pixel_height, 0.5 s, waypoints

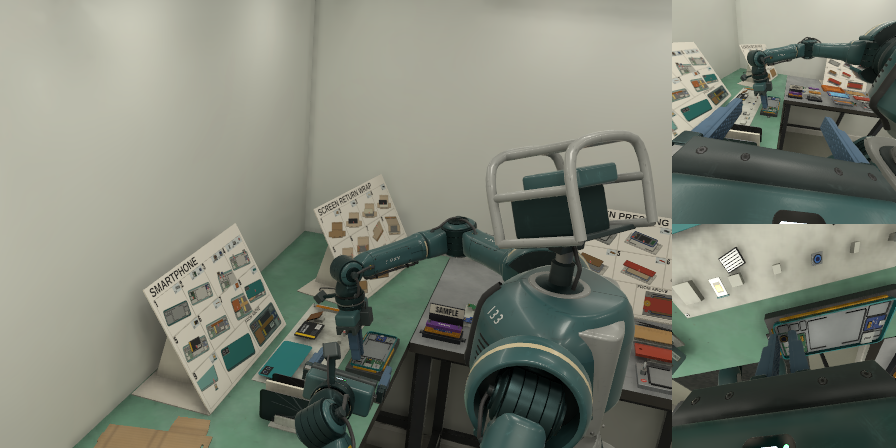R 103 885 1451, 19 98 -6, 32 0 95, 13. L 72 682 1076, 27 10 96, 96 10 -28, 110. Base. Camera 936, 2 36 93, 100 -6 0

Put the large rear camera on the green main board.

R356355041500500500497 B500500500
